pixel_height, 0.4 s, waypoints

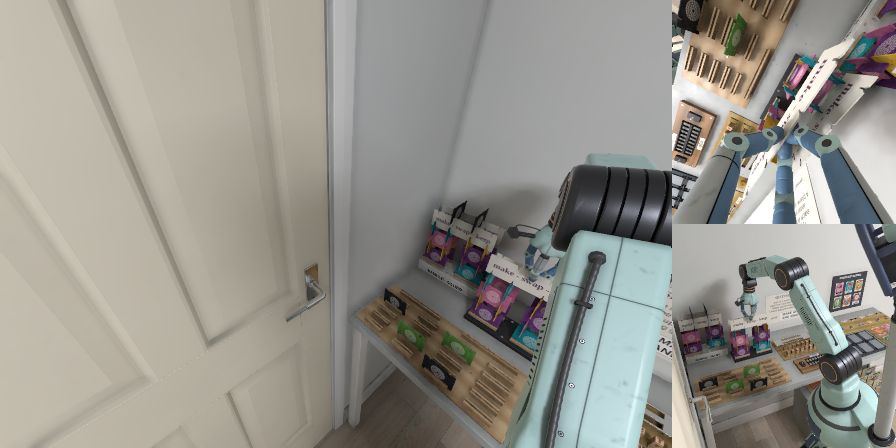R 511 496 519, -2 100 2, 75 0 67, 0, tips 0 -8 146, 4 4 145, -5 4 145. Base. Camera 744, 0 55 84, 100 0 0

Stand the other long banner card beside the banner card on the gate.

R530283220499501502529t500525483i473483473m526484475 B500500500
